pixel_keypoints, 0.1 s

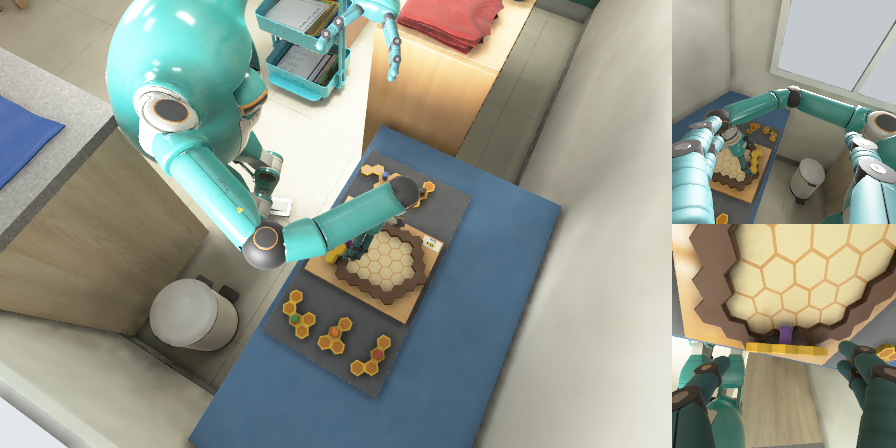R 39 22 989, -43 37 82, -4 90 -43, 115, tips 0 -67 145, 12 65 146, -12 66 146. L 42 -319 728, -34 94 -6, -94 -34 -7, 126, tips 0 75 145, 12 -74 147, -12 -74 147. Base. Camera 1017, 0 -37 -93

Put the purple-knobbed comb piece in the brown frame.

R537486506515476507513551504t500500500i500500500m500500500 L542166500 B500500500
